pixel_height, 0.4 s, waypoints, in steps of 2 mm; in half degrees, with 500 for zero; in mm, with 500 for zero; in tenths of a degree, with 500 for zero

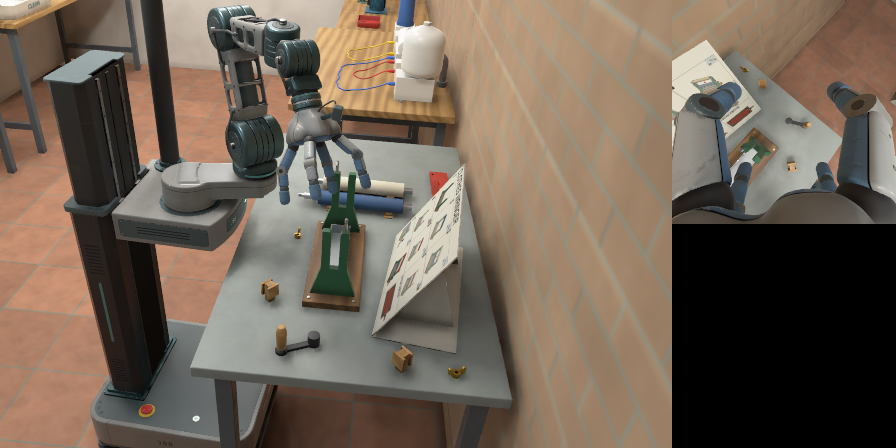R 8 572 988, 25 85 -47, -95 31 7, 149, tips 0 -83 158, 84 0 158, 0 84 158, -84 0 158. Base. Camera 1693, 3 55 83, 100 -5 0

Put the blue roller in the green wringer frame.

R343174560504475509467t500518499i482500499m500482499r518500499 B501500500
